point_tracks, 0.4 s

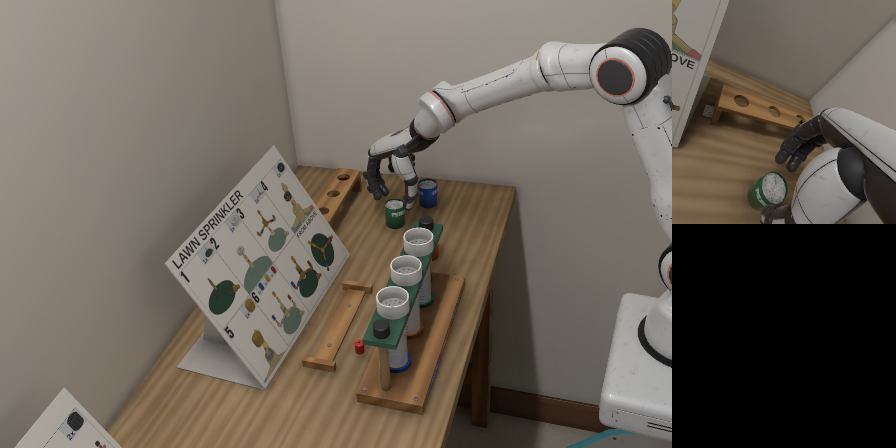R 132 -63 1775, 10 82 57, -69 -36 63, 60, tips 21 26 177, 33 107 178, 9 107 178, -14 57 94, -31 55 85. Base. Camera 1046, -9 -82 -57
0: (390.0, 149.9, 1.707)
1: (405.9, 201.4, 1.750)
2: (380.2, 189.6, 1.800)
3: (0.021, 0.026, 0.177)
4: (0.033, 0.107, 0.178)
5: (0.009, 0.107, 0.178)
6: (-0.014, 0.057, 0.094)
7: (-0.031, 0.055, 0.085)
base: (0.000, 0.000, 0.000)

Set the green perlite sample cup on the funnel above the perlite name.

0: (390.4, 159.5, 1.719)
1: (406.2, 210.4, 1.763)
2: (380.6, 198.4, 1.813)
7: (-0.030, 0.055, 0.085)
